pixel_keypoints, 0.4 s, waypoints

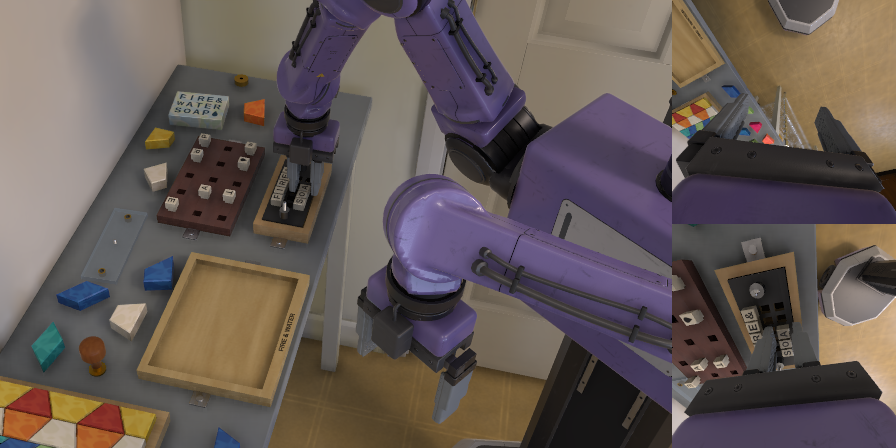R -50 -67 1360, -5 70 71, 98 18 -11, 25. L 71 148 833, -5 70 71, 68 55 -49, 94. Camera 973, 5 -70 -71

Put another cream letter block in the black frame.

R443311501430397501456403501 L583605500612775501529669500
